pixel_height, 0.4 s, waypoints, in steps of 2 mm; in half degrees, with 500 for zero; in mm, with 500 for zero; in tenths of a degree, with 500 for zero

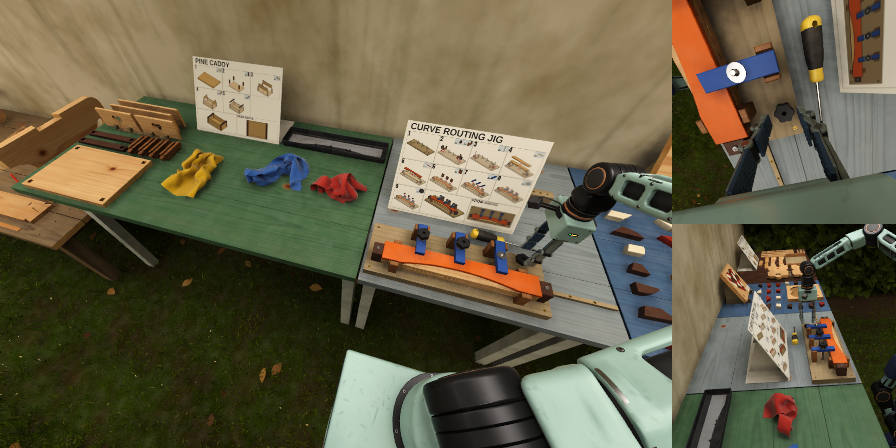R 556 646 392, 0 100 0, 28 0 96, 46. Base. Camera 1528, 0 79 61, 100 0 0

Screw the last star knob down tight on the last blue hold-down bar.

R524257425 B500500500
